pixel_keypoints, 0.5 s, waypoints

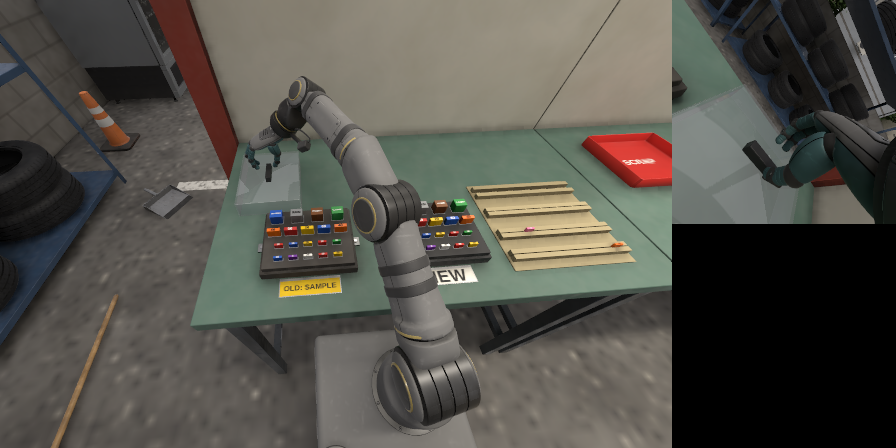R -187 -160 670, -12 48 87, -99 4 -17, 33, tips 12 16 105, 20 62 105, 5 62 105. Base. Camera 505, 0 -62 -78

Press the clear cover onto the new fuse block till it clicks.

R426368532438419525425419530t501509500i500492500m500490500 B501501500
